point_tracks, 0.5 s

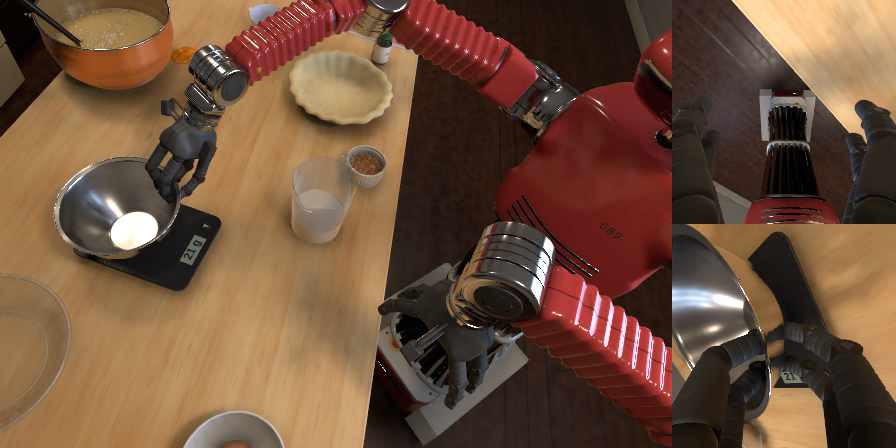R -306 -63 820, -51 73 46, 52 -17 84, 0, tips 18 -7 145, 18 6 145, -18 5 145, -18 -8 146. L 126 169 621, -16 53 84, -55 -75 37, 126, tips 18 74 147, 18 -74 147, -18 -74 147, -18 74 147. Camera 784, 16 -53 -83
0: (191.7, 134.8, 0.765)
1: (163.2, 188.9, 0.812)
2: (172.3, 187.8, 0.829)
3: (0.018, -0.007, 0.145)
4: (0.018, 0.006, 0.145)
5: (-0.018, 0.005, 0.145)
6: (-0.018, -0.008, 0.146)
10: (459.4, 314.2, 0.521)
11: (393.9, 302.3, 0.648)
12: (460.2, 391.8, 0.594)
13: (0.018, 0.074, 0.147)
14: (0.018, -0.074, 0.147)
15: (-0.018, -0.074, 0.147)
16: (-0.018, 0.074, 0.147)

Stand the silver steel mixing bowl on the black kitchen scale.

0: (192.6, 137.2, 0.770)
1: (164.2, 190.8, 0.817)
2: (173.2, 189.6, 0.834)
3: (0.018, 0.016, 0.131)
4: (0.018, -0.026, 0.124)
5: (-0.018, -0.024, 0.126)
6: (-0.018, 0.026, 0.123)
10: (459.9, 314.0, 0.521)
11: (394.2, 302.1, 0.648)
12: (460.6, 391.7, 0.594)
